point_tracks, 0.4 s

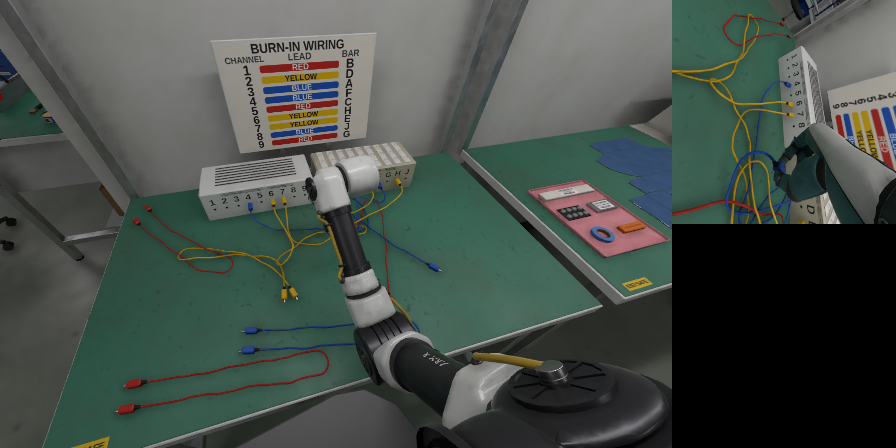R -13 -36 735, 23 38 90, -88 -31 36, 0, tips 15 37 123, 16 59 124, 7 45 63, -10 43 56, -22 42 51. Base. Head -25 44. Camera 1435, 2 -69 -73
0: (317.0, 187.4, 0.627)
1: (333.4, 210.6, 0.731)
2: (326.9, 208.4, 0.739)
3: (0.015, 0.037, 0.123)
4: (0.016, 0.059, 0.124)
5: (0.007, 0.045, 0.063)
6: (-0.010, 0.043, 0.056)
7: (-0.022, 0.042, 0.051)
base: (0.000, 0.000, 0.000)
head: (-0.437, 0.769)

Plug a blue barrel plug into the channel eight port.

0: (301.1, 186.8, 0.653)
1: (309.9, 201.6, 0.770)
2: (302.8, 201.6, 0.770)
3: (0.019, 0.058, 0.114)
4: (0.020, 0.039, 0.116)
7: (-0.021, 0.042, 0.051)
head: (-0.435, 0.769)
